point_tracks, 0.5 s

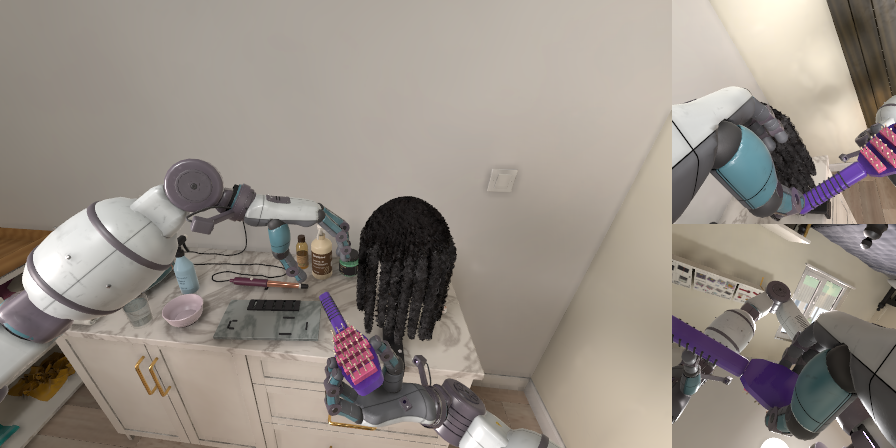R 32 214 453, -38 -84 -39, -87 47 -15, 53, tips 21 20 153, 30 93 154, 6 94 154. L -29 73 542, 38 82 43, -89 46 -8, 69, tips 21 -14 154, 30 -104 155, 6 -103 155. Base. Head 6 29. Camera 750, 0 -88 -48
0: (379.5, 402.8, 0.500)
1: (375.1, 346.1, 0.458)
2: (335.3, 370.7, 0.447)
3: (0.021, 0.020, 0.153)
4: (0.030, 0.093, 0.154)
5: (0.006, 0.094, 0.154)
10: (291.2, 208.3, 0.490)
11: (298.5, 272.5, 0.538)
12: (340.3, 250.5, 0.546)
13: (0.021, -0.014, 0.154)
14: (0.030, -0.104, 0.155)
15: (0.006, -0.103, 0.155)
base: (0.000, 0.000, 0.000)
head: (0.098, 0.498)

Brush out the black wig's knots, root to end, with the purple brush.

0: (391.8, 410.5, 0.486)
1: (389.9, 342.2, 0.471)
2: (361.0, 360.9, 0.447)
3: (0.026, 0.067, 0.138)
4: (0.030, 0.061, 0.145)
5: (0.007, 0.076, 0.149)
10: (351.4, 150.0, 0.474)
11: (326.1, 216.7, 0.543)
12: (387.9, 196.7, 0.562)
13: (0.021, 0.007, 0.153)
14: (0.030, -0.125, 0.154)
15: (0.006, -0.123, 0.154)
